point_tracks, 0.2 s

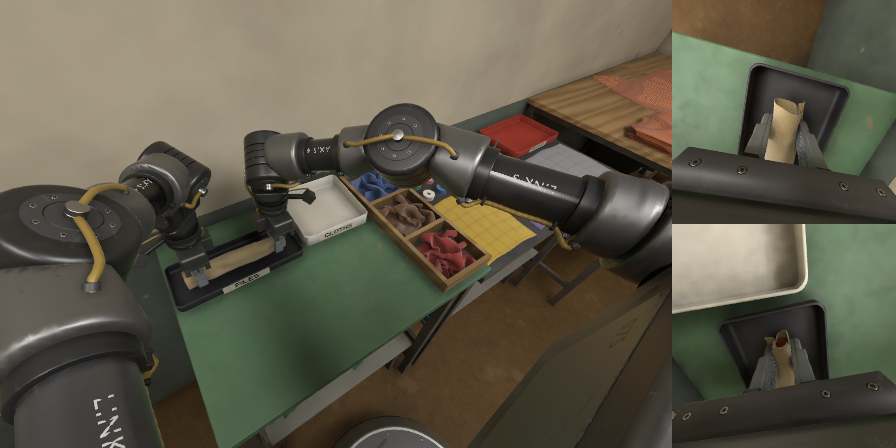R -148 48 745, -8 70 71, 57 62 -54, 19. L -302 111 666, -9 69 72, -56 -63 54, 32. Base. Camera 615, 5 -67 -74
0: (271.6, 206.6, 0.660)
1: (271.4, 237.1, 0.756)
2: (278.7, 247.6, 0.735)
10: (183.4, 237.6, 0.580)
11: (194.7, 265.1, 0.680)
12: (202.2, 281.9, 0.652)
base: (0.000, 0.000, 0.000)

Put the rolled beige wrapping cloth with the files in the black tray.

0: (270.6, 205.4, 0.664)
1: (270.7, 236.1, 0.760)
2: (277.4, 245.9, 0.740)
10: (182.8, 235.9, 0.583)
11: (194.3, 263.9, 0.682)
12: (201.3, 279.7, 0.656)
